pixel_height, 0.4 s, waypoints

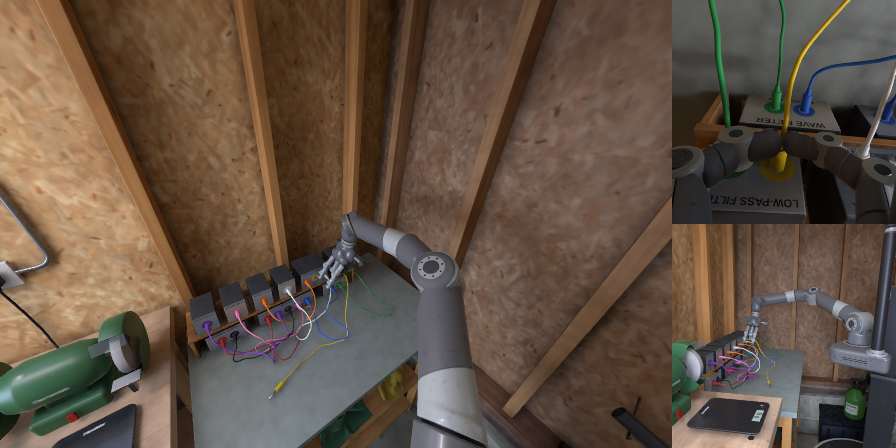R 29 696 778, -12 99 12, -79 -2 -61, 0, tips 0 -14 159, 30 102 173, 0 9 161, -30 102 173. Base. Camera 846, 0 50 87, 100 0 0

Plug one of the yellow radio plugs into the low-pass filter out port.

R342271150500500500519t500490499i500522484m500511499r500522484 B500500500
